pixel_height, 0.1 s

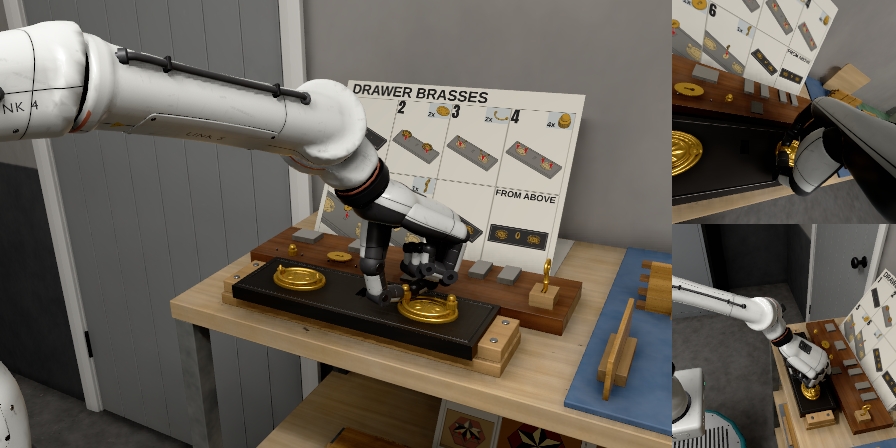R 81 421 780, 0 100 0, 86 0 50, 0, tips 25 51 154, 26 80 156, 9 64 89, -14 60 80, -31 59 73. Base. Camera 471, -1 37 93, 100 3 0

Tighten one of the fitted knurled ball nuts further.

R407300051500500500505t499495500i500505500m500499504r500499504l500499503 B500500500
